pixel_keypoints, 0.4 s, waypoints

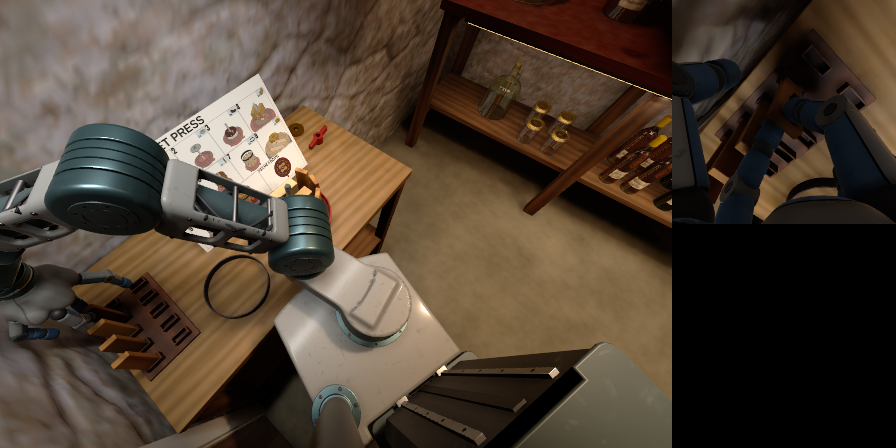R -534 184 586, -8 55 83, 67 -59 45, 128, tips 0 -60 157, 13 0 160, 0 87 157, -13 0 160. Base. Camera 739, 0 -47 -88

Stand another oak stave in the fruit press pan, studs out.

R189588450194664453279583463t500501500i488500494m500501500r514500493 B500500500
